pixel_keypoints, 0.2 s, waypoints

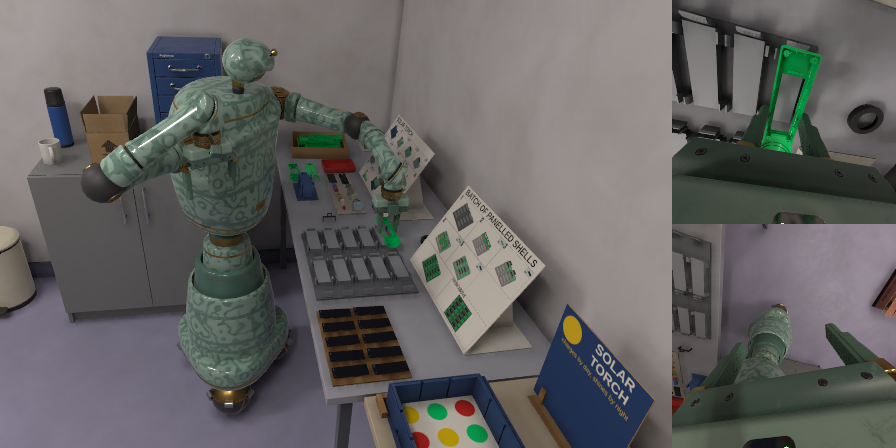R -320 -93 1261, -4 86 51, -76 30 -57, 110. L 170 15 1626, -5 86 51, 98 -5 18, 41. Base. Camera 895, 6 -86 -51

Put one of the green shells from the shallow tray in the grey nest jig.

R371379501398435501352455500 L553466508557512507542513508 B500500500
